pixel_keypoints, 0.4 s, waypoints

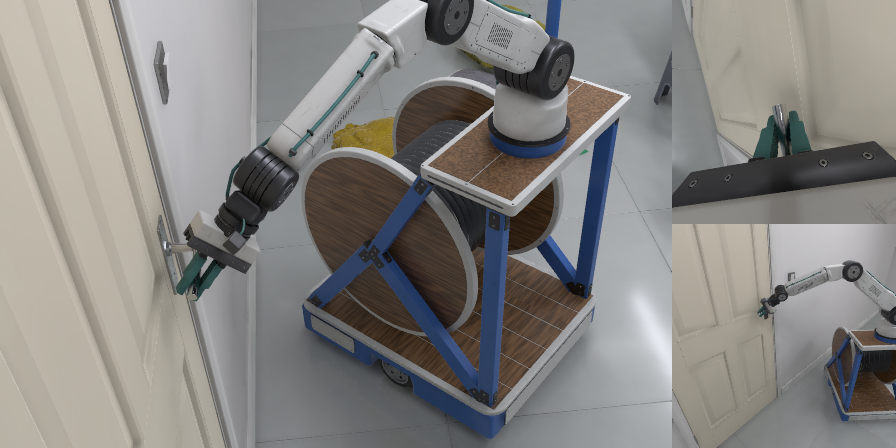R -238 106 1411, -57 79 21, -76 -43 -48, 16. Camera 1978, -7 -76 -64

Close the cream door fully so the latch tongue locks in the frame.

R391507502356599496346591501
